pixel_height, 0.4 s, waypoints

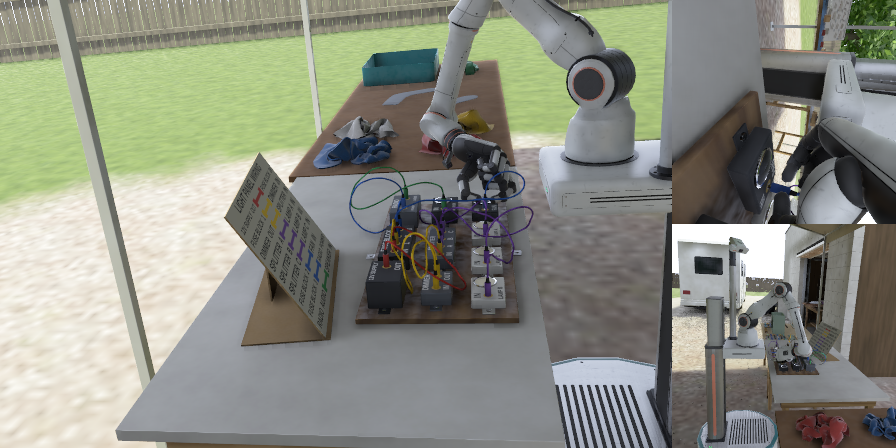R 304 629 1670, -22 55 -81, 97 0 -26, 6, tips 24 47 154, 25 86 157, 9 63 99, -15 59 86, -31 56 79. Base. Camera 687, -4 36 93, 99 11 0

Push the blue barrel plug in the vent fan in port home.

R484202060500500500494t500505500i500496500m499499506r500499508l501499506 B500500500
